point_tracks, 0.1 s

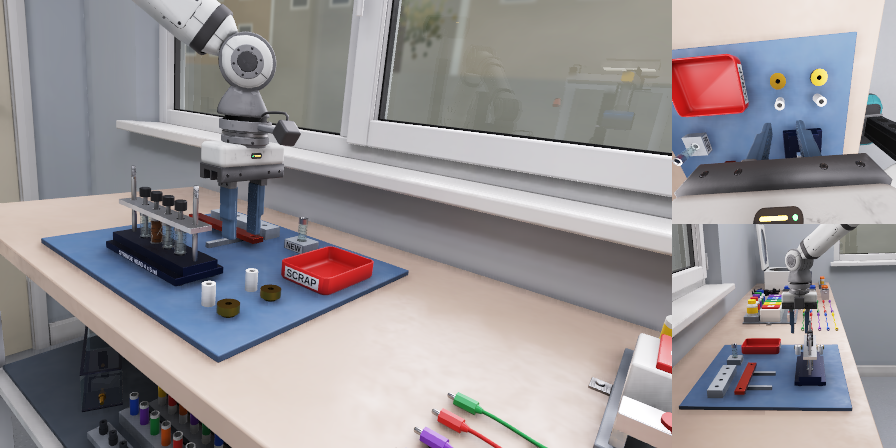R -136 5 634, -9 96 26, -62 15 -77, 34. Base. Camera 284, 10 -96 -26
0: (244.0, 142.5, 0.602)
1: (255.0, 223.8, 0.654)
2: (225.5, 229.7, 0.613)
base: (0.000, 0.000, 0.000)

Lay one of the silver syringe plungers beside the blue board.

0: (225.2, 104.1, 0.599)
1: (237.7, 188.9, 0.651)
2: (206.9, 192.5, 0.610)
